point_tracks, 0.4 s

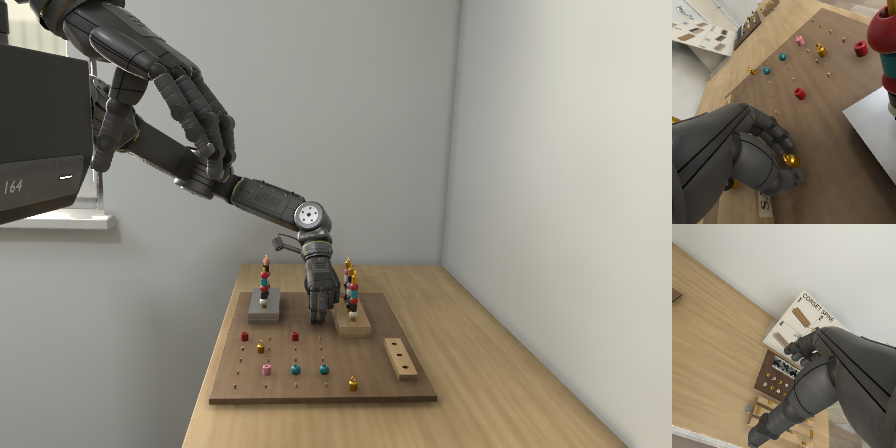R -138 -48 415, -4 98 20, 100 5 -8, 81, tips 13 -10 103, 18 89 104, 3 90 105, -11 90 102, -24 88 86. L -43 185 1056, -4 98 19, -25 -20 95, 22, tips 13 -22 104, 20 -56 105, 5 -57 105, -9 -33 55, -18 -33 50. Base. Camera 416, 3 -98 -20
0: (156.3, 0.6, 0.392)
1: (99.8, 159.1, 0.419)
2: (223.1, 164.7, 0.411)
3: (0.013, -0.010, 0.103)
4: (0.018, 0.089, 0.104)
5: (0.003, 0.090, 0.105)
6: (-0.011, 0.090, 0.102)
7: (-0.024, 0.088, 0.086)
10: (315.5, 257.4, 1.033)
11: (311.6, 311.4, 1.076)
12: (315.9, 319.0, 1.036)
13: (0.013, -0.022, 0.104)
14: (0.020, -0.056, 0.105)
15: (0.005, -0.057, 0.105)
16: (-0.009, -0.033, 0.055)
17: (-0.018, -0.033, 0.050)
base: (0.000, 0.000, 0.000)

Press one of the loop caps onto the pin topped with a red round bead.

0: (156.1, 0.5, 0.392)
1: (99.7, 159.0, 0.419)
2: (222.8, 164.6, 0.411)
10: (314.9, 257.7, 1.032)
11: (311.9, 312.3, 1.072)
12: (315.5, 318.4, 1.041)
13: (0.013, -0.027, 0.104)
14: (0.020, -0.052, 0.105)
15: (0.005, -0.052, 0.105)
16: (-0.009, -0.034, 0.055)
17: (-0.017, -0.033, 0.050)
